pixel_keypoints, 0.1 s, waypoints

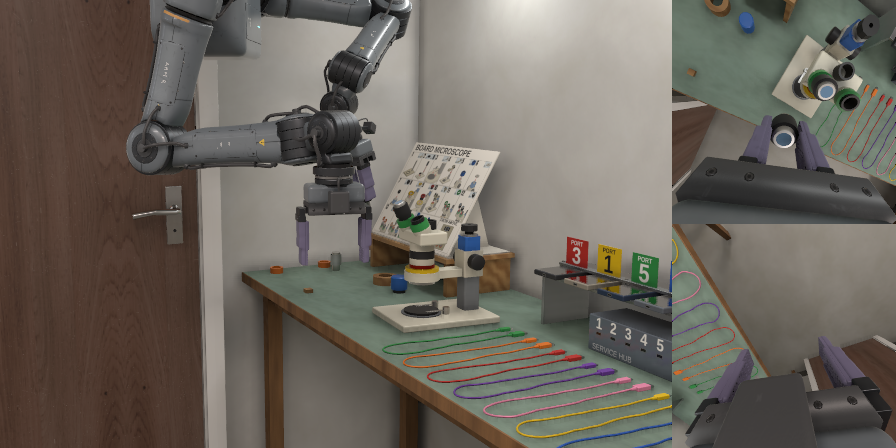R -3 54 1421, 0 99 16, -97 4 -22, 94. L 60 -67 1898, 26 93 25, 66 3 -75, 35. Base. Camera 528, 0 -99 -16

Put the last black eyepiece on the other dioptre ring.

R497441500529543500464548500 L518372494536448501530448488 B500500500
